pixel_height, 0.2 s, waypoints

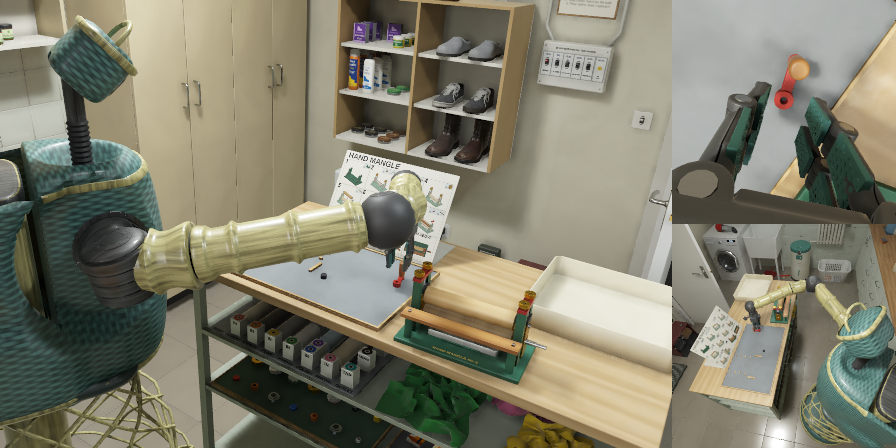R 213 818 1559, 0 100 -1, 93 -1 -37, 36. Base. Camera 908, 2 41 91, 100 -4 0

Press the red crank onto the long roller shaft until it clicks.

R397272052500500500500 B500500500
